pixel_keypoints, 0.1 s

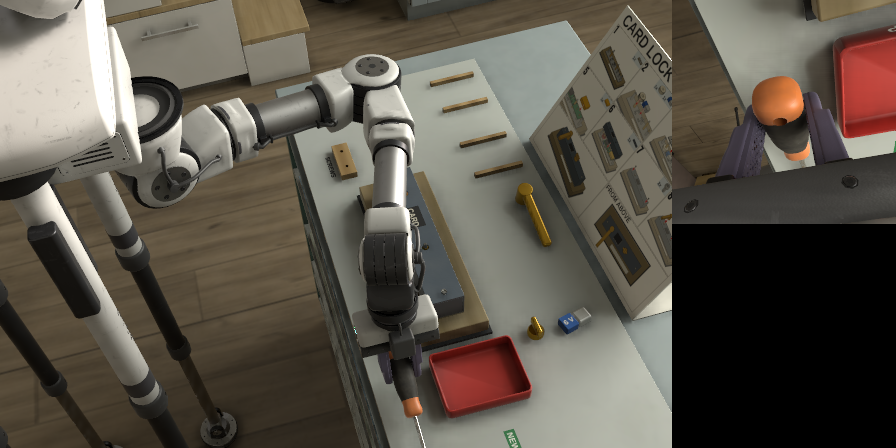R 96 214 1243, 13 75 64, 97 -24 7, 32. Base. Camera 2013, -10 -63 -77

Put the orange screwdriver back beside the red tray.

R558648508549726515577715515 B500500500
